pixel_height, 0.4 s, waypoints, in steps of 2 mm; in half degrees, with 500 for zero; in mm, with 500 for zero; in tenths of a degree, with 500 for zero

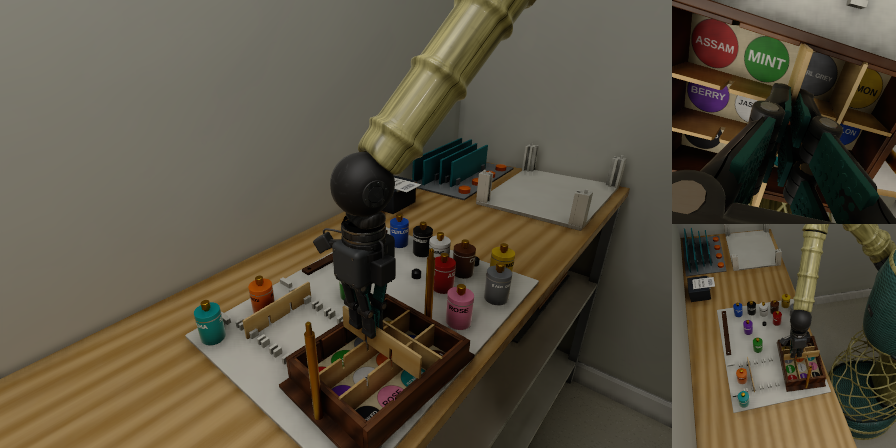R 22 426 511, -1 100 0, 75 1 66, 3. Base. Camera 1390, -3 44 90, 100 6 0

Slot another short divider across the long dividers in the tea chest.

R365322479500500500497 B500500500
